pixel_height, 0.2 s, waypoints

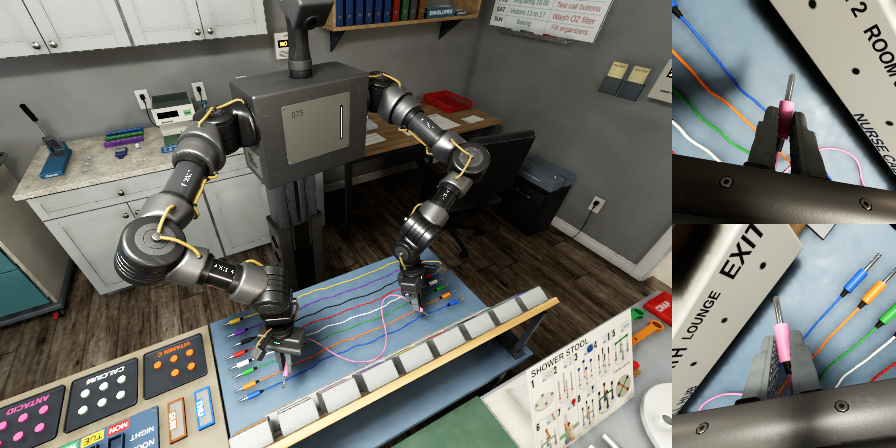R -139 804 391, 3 97 -23, -97 8 21, 12. L 244 832 596, 21 94 -27, -46 -15 -87, 13. Base. Camera 944, -1 64 77, 100 1 0

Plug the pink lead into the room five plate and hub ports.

R292357166504483488488 L404307121495518510487 B500500500
